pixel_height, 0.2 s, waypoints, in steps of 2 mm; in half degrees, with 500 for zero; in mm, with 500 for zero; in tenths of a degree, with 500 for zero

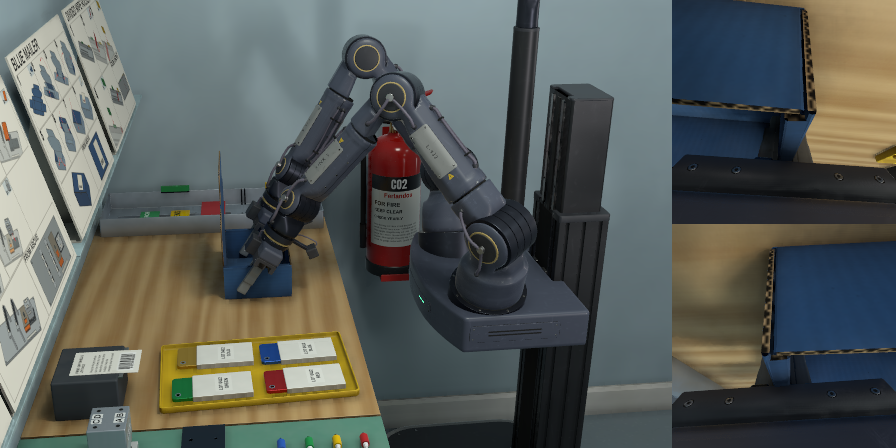R -217 836 1937, -54 84 -6, 15 3 -99, 10. L -199 831 1722, -55 83 -6, 11 0 -99, 9. Base. Camera 1641, 0 37 93, 100 0 0

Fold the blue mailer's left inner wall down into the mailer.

R243251397498501501497 L244293394500502498491 B500500499
